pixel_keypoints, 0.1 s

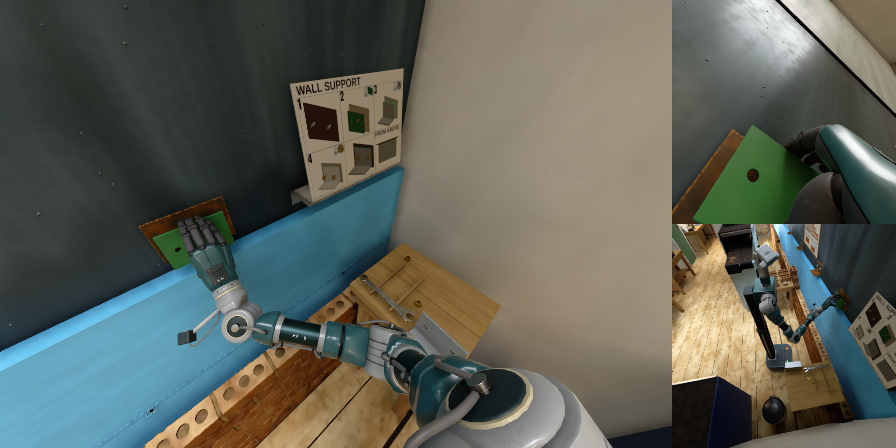R -336 42 543, -63 -50 59, 1 -77 -64, 96, tips 15 -16 122, 21 101 125, 5 101 125, -13 102 122, -27 96 106. Base. Head -32 40. Camera 1541, 0 -76 -64

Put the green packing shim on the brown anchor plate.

R374572502367547497349498508t501507502i500496501m499499500r500500500l500500500 B500500500 E500500
